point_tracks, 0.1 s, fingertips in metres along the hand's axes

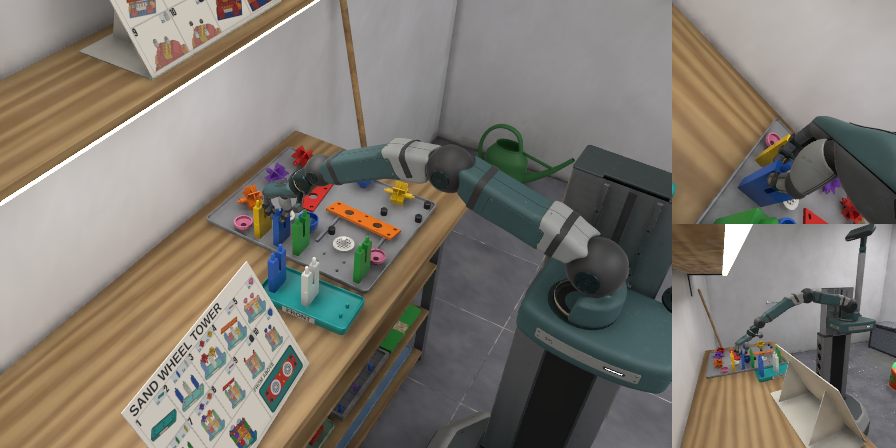R -154 -22 1871, -7 69 72, -85 -42 32, 13, tips 15 31 124, 21 58 126, 4 60 125. Base. Camera 1332, 3 -75 -66
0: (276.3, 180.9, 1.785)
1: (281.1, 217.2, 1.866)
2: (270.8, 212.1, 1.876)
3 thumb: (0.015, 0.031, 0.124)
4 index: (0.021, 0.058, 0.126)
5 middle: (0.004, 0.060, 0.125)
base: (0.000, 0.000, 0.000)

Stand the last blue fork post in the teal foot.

0: (276.0, 173.9, 1.770)
1: (278.9, 209.8, 1.854)
2: (272.5, 206.6, 1.860)
3 thumb: (0.017, 0.052, 0.117)
4 index: (0.020, 0.045, 0.121)
5 middle: (0.004, 0.054, 0.122)
